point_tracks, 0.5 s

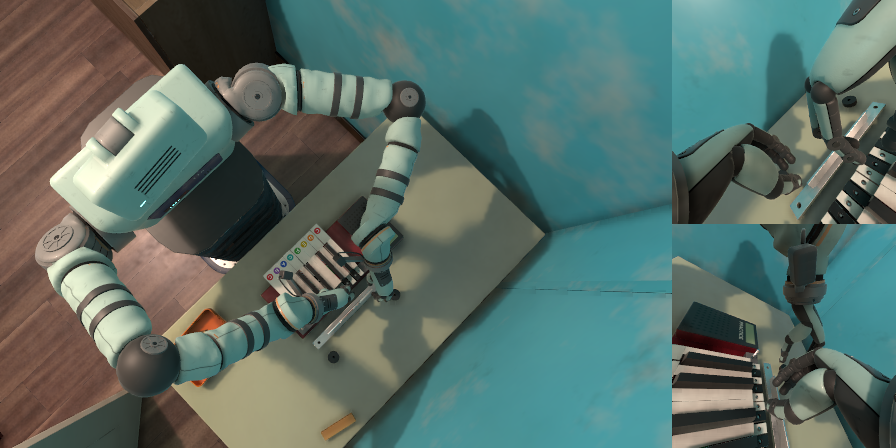R 2 161 1096, 5 0 100, 99 -10 -5, 15, tips 13 26 104, 20 53 105, 6 53 106. L 91 154 1113, -16 24 96, -55 -83 11, 13, tips 13 -26 105, 20 -52 105, 6 -53 105. Base. Camera 1208, 1 -13 -99
0: (333.0, 299.5, 0.976)
1: (328.7, 291.6, 1.097)
2: (343.2, 290.3, 1.095)
3: (0.013, 0.026, 0.104)
4: (0.020, 0.053, 0.105)
5: (0.006, 0.053, 0.106)
10: (386.2, 281.1, 0.998)
11: (369.0, 281.2, 1.115)
12: (376.6, 292.8, 1.112)
13: (0.013, -0.026, 0.105)
14: (0.020, -0.052, 0.105)
15: (0.006, -0.053, 0.105)
base: (0.000, 0.000, 0.000)

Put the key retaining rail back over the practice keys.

0: (328.6, 324.7, 0.974)
1: (326.7, 309.8, 1.095)
2: (340.8, 313.9, 1.093)
5: (0.005, 0.053, 0.106)
10: (381.0, 284.6, 1.038)
11: (362.7, 287.6, 1.152)
12: (372.2, 297.3, 1.150)
